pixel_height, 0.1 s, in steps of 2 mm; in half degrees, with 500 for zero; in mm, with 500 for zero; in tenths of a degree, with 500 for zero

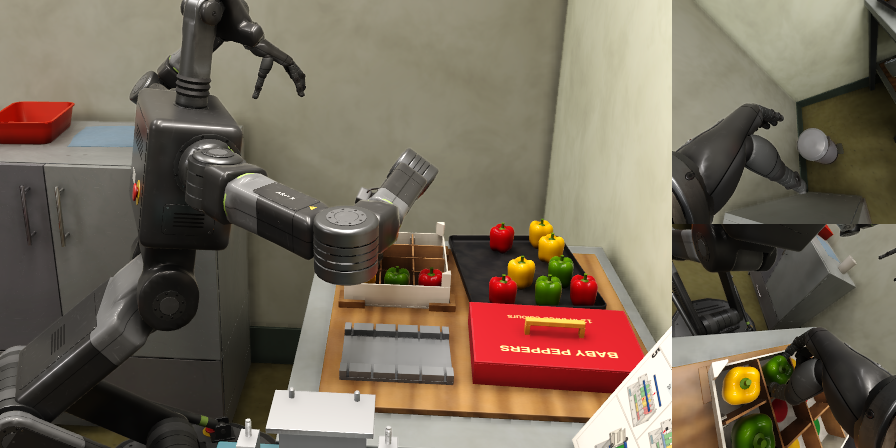R 60 653 1455, 0 100 0, -66 0 75, 27, tips 16 18 124, 15 75 125, 6 45 63, -10 43 56, -22 42 51. L -140 467 2054, 0 100 0, -96 0 -29, 96, tips 15 12 123, 21 -106 124, 4 -106 125, -13 -107 122, -28 -104 102. Base. Camera 1517, 0 37 93, 100 -1 0

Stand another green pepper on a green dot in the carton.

R363257432500500500485t500504500i501496499m500499500r500500500l500500500 L278092525 B500500500
